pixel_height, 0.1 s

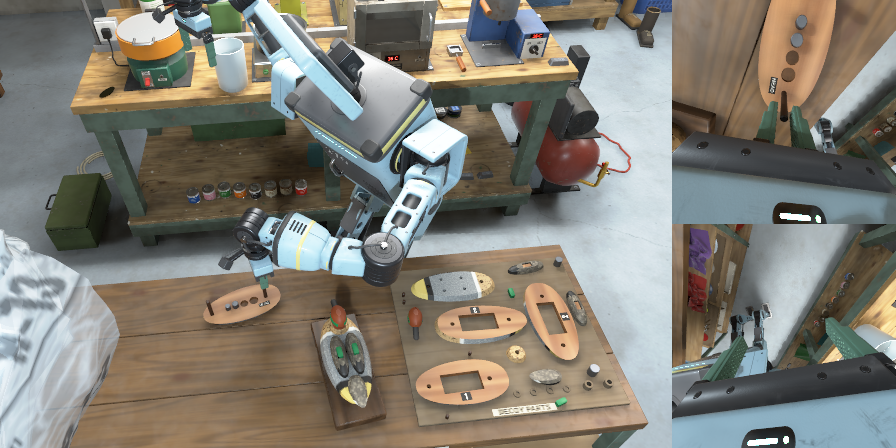R -390 777 1354, 0 100 0, -69 0 72, 110. L -209 1133 836, 0 100 0, -37 0 93, 19. Base. Camera 1221, -1 74 67, 100 1 0

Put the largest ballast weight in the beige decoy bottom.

R199053444 L261278093500500500500 B500500500
